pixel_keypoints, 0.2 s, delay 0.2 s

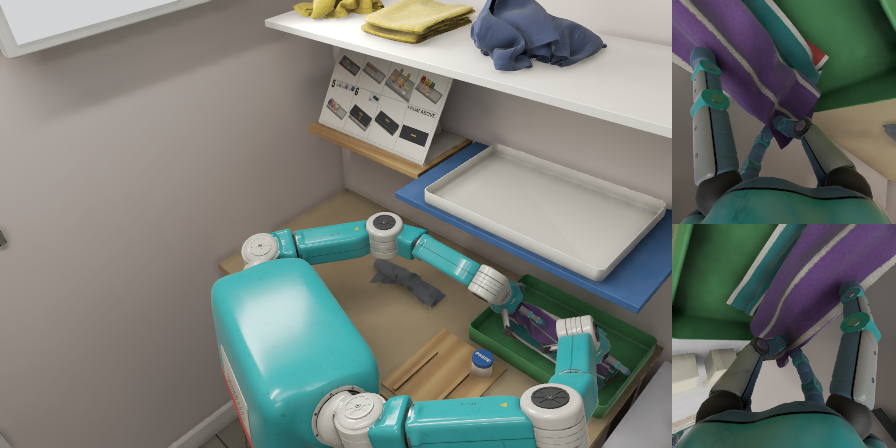R 598 293 1273, 53 34 78, 58 -82 -4, 0, tips 0 -1 123, 75 0 122, 0 13 124, -75 0 122. L 457 206 1410, 53 33 78, -57 82 5, 0, tips 0 -7 119, 85 0 117, 0 -20 122, -75 0 122. Base. Camera 1153, -8 -80 -59

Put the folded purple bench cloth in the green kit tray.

R749674504754693503758686504t500517488i500500499m500474483r500500500 L664603504675626503679618504t500490492i500500500m500520490r500500500 B500500500
